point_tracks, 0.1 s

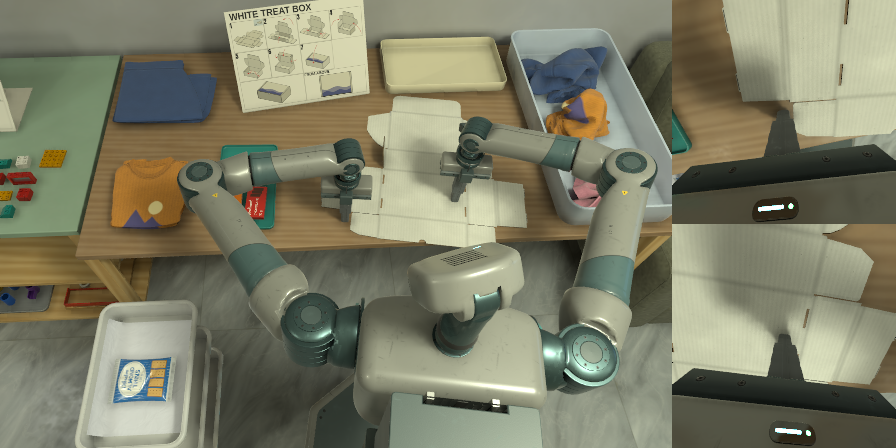R 341 -79 1477, -1 53 85, 99 9 -5, 0. L 25 -21 1437, -1 53 85, 100 4 -1, 0. Base. Camera 1981, 1 -53 -85
0: (463.2, 169.4, 1.376)
1: (450.6, 195.1, 1.478)
2: (457.6, 195.8, 1.477)
10: (345.3, 190.3, 1.335)
11: (347.6, 215.5, 1.436)
12: (340.4, 215.2, 1.437)
base: (0.000, 0.000, 0.000)

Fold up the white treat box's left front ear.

0: (462.5, 171.6, 1.384)
1: (449.9, 197.1, 1.486)
2: (457.1, 197.7, 1.485)
10: (347.5, 190.9, 1.340)
11: (349.7, 216.0, 1.442)
12: (342.5, 215.7, 1.442)
